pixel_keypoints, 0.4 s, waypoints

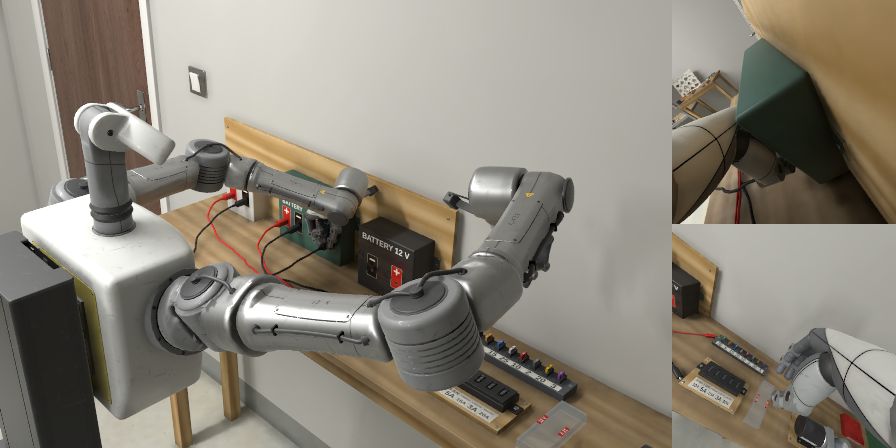R 304 98 1270, -1 89 46, 73 -31 62, 25, tips 15 30 134, 26 71 135, 7 71 135, -11 44 71. L -26 49 1953, 3 87 49, 72 33 -61, 9, tips 16 -38 133, 25 -63 136, 8 -63 135, -11 -46 60. Base. Camera 1859, 1 -89 -45

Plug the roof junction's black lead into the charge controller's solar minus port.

R685490499t500499500i500500501m500500500r500500500 L489464502494526503488523500t507451470i495527487m497525485r500500500 B499500501
